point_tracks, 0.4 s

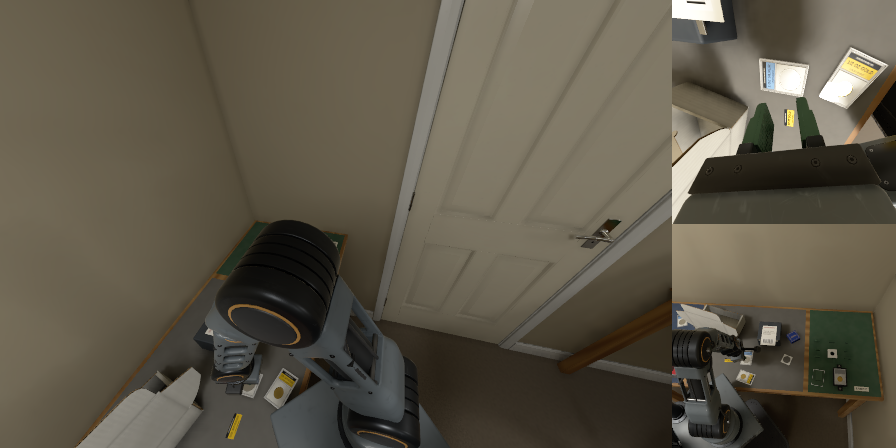R -241 391 579, -20 67 71, 98 13 15, 31. Base. Camera 1600, 0 -76 -65
0: (236.4, 363.8, 0.494)
1: (231.4, 373.9, 0.576)
2: (252.0, 374.3, 0.583)
base: (0.000, 0.000, 0.000)

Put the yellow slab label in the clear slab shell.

0: (210.9, 406.5, 0.471)
1: (215.2, 415.2, 0.551)
2: (235.5, 418.4, 0.549)
